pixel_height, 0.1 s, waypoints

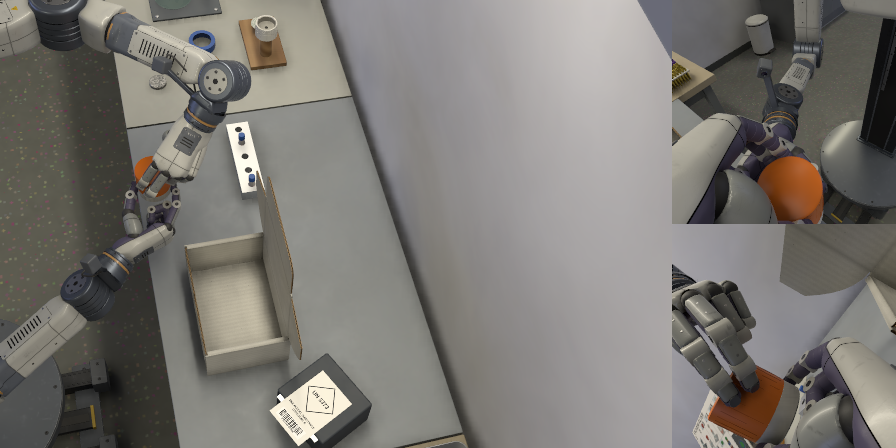R -213 1378 906, -3 -20 98, 100 0 3, 33, tips 16 14 124, 16 80 125, 6 45 63, -10 43 56, -22 42 51. L -211 1329 910, -42 90 12, 28 0 96, 52, tips 16 -13 124, 23 -80 125, 6 -80 125, -10 -43 56, -22 -42 50. Camera 1503, 7 85 52, 100 -8 0

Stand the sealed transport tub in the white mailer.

R153188125499499500486t503536490i503464490m500500501r500500500l501499501 L152171174500519500486t500463490i498518497m500519496r500500500l500500500
